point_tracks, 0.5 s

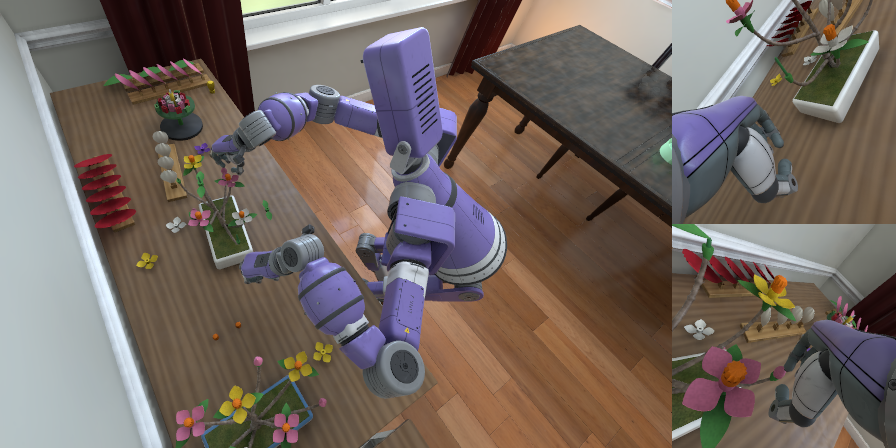R -314 -160 1001, -12 55 83, -89 -44 16, 11, tips 18 28 106, 18 65 109, 7 44 74, -10 41 66. L -191 136 879, -11 56 82, 98 19 0, 9, tips 17 -30 106, 18 -64 107, 7 -43 74, -10 -41 66. Base. Camera 923, 11 -55 -83
0: (222.0, 137.8, 0.902)
1: (232.7, 170.8, 0.998)
2: (223.8, 166.5, 1.003)
3: (0.018, 0.028, 0.106)
4: (0.018, 0.065, 0.109)
5: (0.007, 0.044, 0.074)
6: (-0.010, 0.041, 0.066)
10: (257.4, 253.3, 0.780)
11: (266.5, 276.7, 0.879)
12: (255.6, 274.6, 0.879)
13: (0.017, -0.030, 0.106)
14: (0.018, -0.064, 0.107)
15: (0.007, -0.043, 0.074)
16: (-0.010, -0.041, 0.066)
base: (0.000, 0.000, 0.000)

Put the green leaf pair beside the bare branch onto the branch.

0: (240.5, 132.7, 0.935)
1: (250.2, 164.6, 1.033)
2: (240.5, 161.6, 1.036)
4: (0.017, 0.066, 0.108)
5: (0.007, 0.044, 0.073)
10: (257.3, 253.2, 0.780)
11: (266.5, 276.7, 0.879)
12: (255.4, 274.5, 0.879)
14: (0.017, -0.065, 0.108)
15: (0.007, -0.043, 0.073)
